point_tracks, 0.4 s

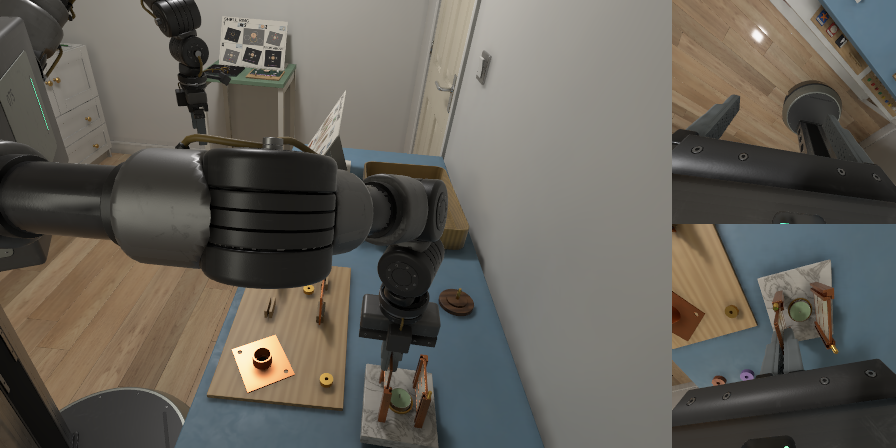R 86 221 652, -6 83 56, 99 12 -6, 3. L -370 -250 1102, -7 83 56, 40 54 -75, 110. Base. Camera 667, 7 -83 -56
0: (400.2, 307.5, 0.585)
1: (381.4, 359.6, 0.652)
2: (395.8, 361.7, 0.651)
10: (192.7, 86.0, 1.035)
11: (202.1, 140.1, 1.053)
12: (195.0, 122.5, 1.150)
base: (0.000, 0.000, 0.000)

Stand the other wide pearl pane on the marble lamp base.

0: (395.3, 328.6, 0.608)
1: (378.6, 376.9, 0.676)
2: (390.7, 378.6, 0.674)
10: (192.8, 86.0, 1.035)
11: (202.1, 140.2, 1.053)
12: (195.1, 122.5, 1.150)
